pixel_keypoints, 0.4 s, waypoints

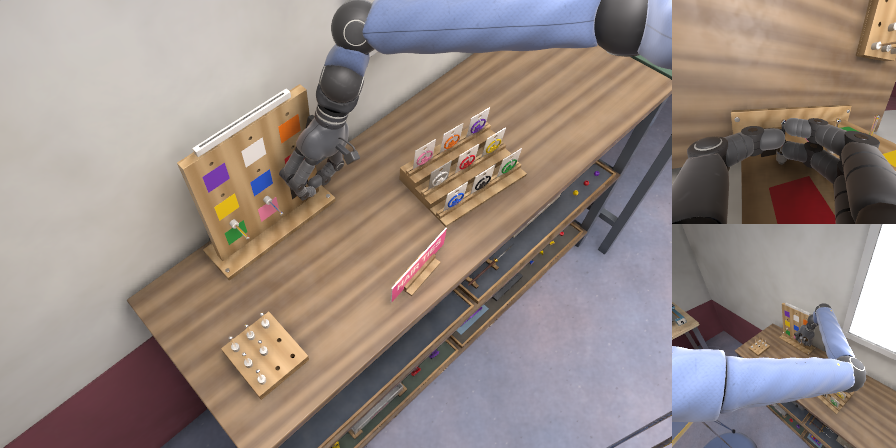R -56 -74 1201, -25 68 69, -72 35 -60, 0, tips 0 -11 159, 15 10 161, -15 9 160. Base. Camera 1069, -5 -55 -83

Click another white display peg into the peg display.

R482372504472436504465440504t500511493i500489494m500491495 B500500500
